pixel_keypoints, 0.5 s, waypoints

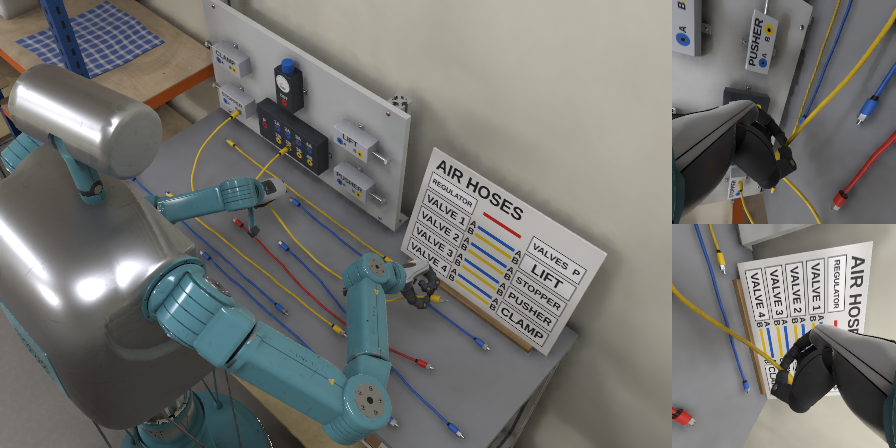R 207 162 1412, 56 70 44, 50 -71 50, 0, tips 17 37 106, 19 54 108, 7 45 63. L -177 -58 1664, -28 23 93, -80 48 -35, 0, tips 17 -37 106, 19 -53 108, 7 -45 63. Base. Camera 1337, 0 -64 -77

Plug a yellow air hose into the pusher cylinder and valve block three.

R538512505566562520567551521t500504498i501495497m500500500 L436409471427428476435426475t502491496i502508495m500500500
